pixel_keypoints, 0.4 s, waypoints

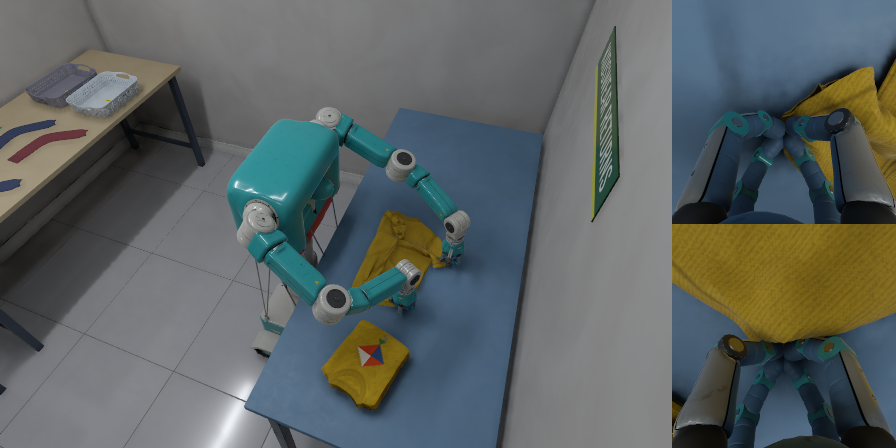R 235 297 1556, 4 66 75, 93 25 -27, 2, tips 0 -10 120, 8 0 119, 0 6 118, -7 0 118. L 441 141 1684, 9 68 73, -92 34 -20, 5, tips 0 10 118, 8 0 117, 0 -8 117, -7 0 117. Base. Camera 1383, -4 -66 -75

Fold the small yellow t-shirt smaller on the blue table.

R567597502560622502569626500t500497502i503500502m500505504r495500504 L616524502608556501617551502t500505504i506500504m500494505r493500505 B500500500
